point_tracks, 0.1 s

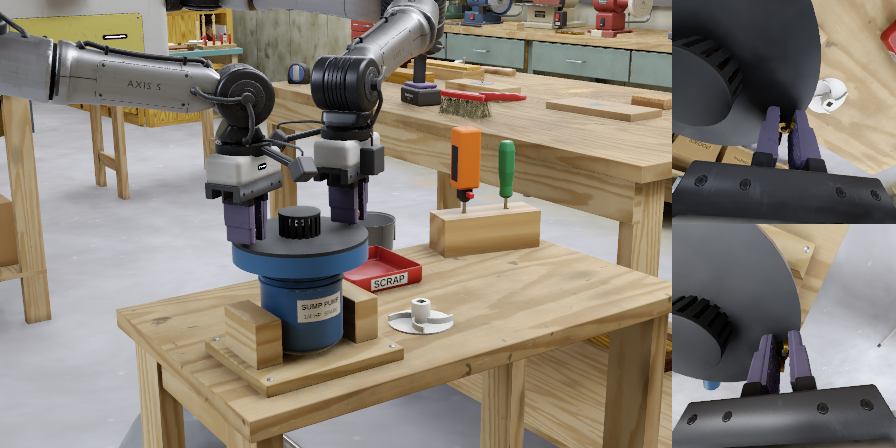R -114 9 1212, 1 96 27, -49 24 -84, 13. L 17 -16 1293, 2 96 27, 50 -25 83, 13. Base. Camera 526, -2 -96 -27
0: (241.9, 136.9, 1.180)
1: (252.8, 227.0, 1.226)
2: (237.9, 233.5, 1.199)
10: (345.9, 123.0, 1.260)
11: (353.6, 208.0, 1.306)
12: (341.8, 213.8, 1.279)
base: (0.000, 0.000, 0.000)

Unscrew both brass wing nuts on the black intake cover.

0: (242.2, 136.6, 1.182)
1: (247.0, 227.7, 1.223)
2: (244.9, 232.1, 1.204)
10: (346.7, 123.0, 1.261)
11: (348.2, 209.0, 1.303)
12: (347.7, 212.8, 1.283)
